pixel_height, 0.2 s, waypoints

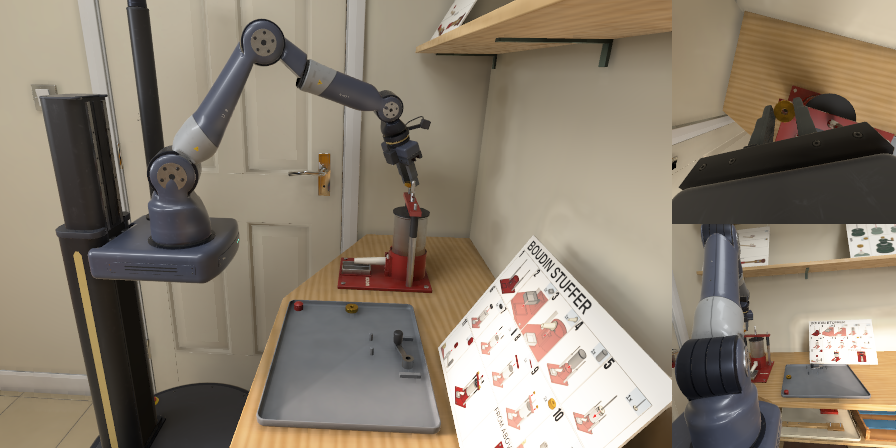R 213 286 1184, 36 91 20, 49 0 -87, 29. Base. Camera 546, 1 33 94, 100 -2 0

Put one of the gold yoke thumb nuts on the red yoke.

R409180259500500500471 B500500500
